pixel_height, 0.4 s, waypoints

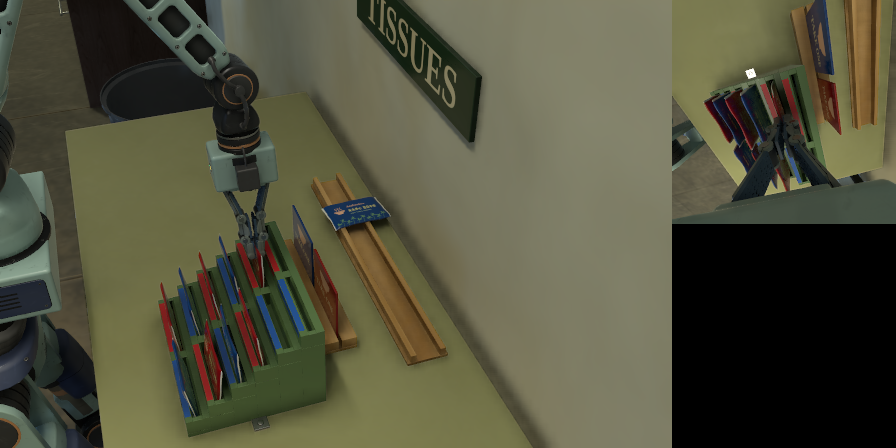R -135 799 981, 6 99 -8, 96 -3 28, 1. Base. Camera 971, 0 61 79, 100 1 0

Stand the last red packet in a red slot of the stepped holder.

R252245169501507497499 B500500500
